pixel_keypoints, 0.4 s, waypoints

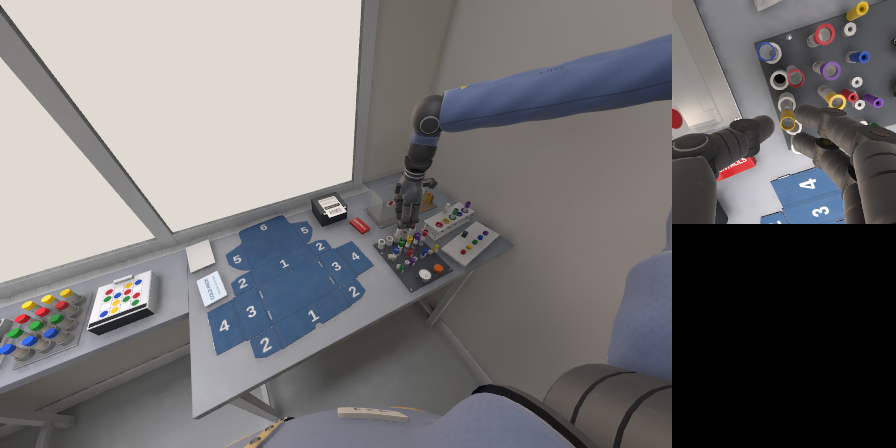R 233 -17 799, 0 71 71, 12 70 -70, 18, tips 0 -21 177, 15 20 178, -15 20 178. Base. Camera 668, 0 -71 -71

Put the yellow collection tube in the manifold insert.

R571456515561489518566503509t500500500i500500500m500500500 B500500500
